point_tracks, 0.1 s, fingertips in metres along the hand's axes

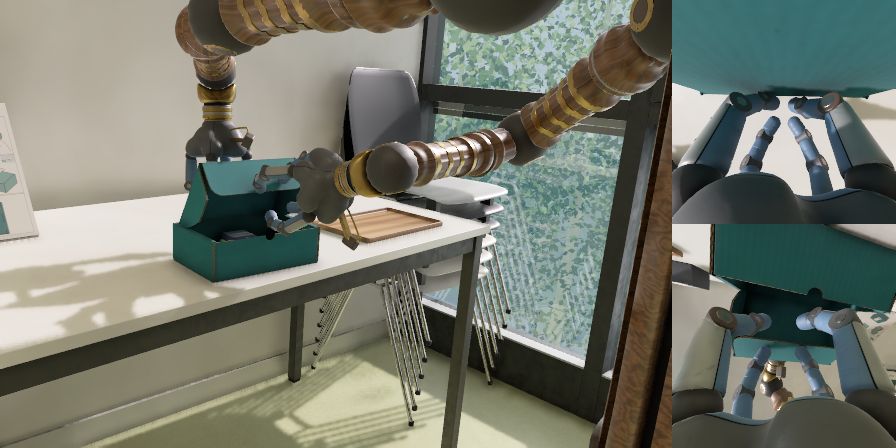R -107 -50 1184, -69 13 71, -68 -44 -58, 58, tips 0 -39 179, 38 0 178, 0 39 179, -42 -2 180. L -239 -33 1305, 0 98 18, -6 18 -98, 23, tips 0 22 179, 24 2 180, 0 -21 179, -22 0 179. Base. Camera 1128, 6 -97 -24
0: (321.0, 185.2, 1.098)
1: (292.9, 205.7, 1.206)
2: (262.4, 186.3, 1.161)
3 thumb: (0.000, -0.039, 0.179)
4 index: (0.038, 0.000, 0.178)
5 middle: (0.000, 0.039, 0.179)
6 ring: (-0.042, -0.002, 0.180)
10: (217.7, 149.1, 1.283)
11: (217.2, 208.9, 1.283)
12: (222.1, 205.7, 1.326)
13 thumb: (0.000, 0.022, 0.179)
14 index: (0.024, 0.002, 0.180)
15 middle: (0.000, -0.021, 0.179)
16 ring: (-0.022, 0.000, 0.179)
base: (0.000, 0.000, 0.000)

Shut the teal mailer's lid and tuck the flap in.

0: (320.9, 185.1, 1.099)
1: (292.6, 206.0, 1.207)
2: (262.3, 186.6, 1.161)
3 thumb: (0.000, -0.039, 0.178)
5 middle: (0.000, 0.038, 0.179)
6 ring: (-0.036, -0.001, 0.178)
10: (220.9, 140.4, 1.273)
11: (220.8, 200.6, 1.271)
12: (226.2, 198.0, 1.314)
14 index: (0.026, 0.004, 0.180)
16 ring: (-0.021, 0.000, 0.179)
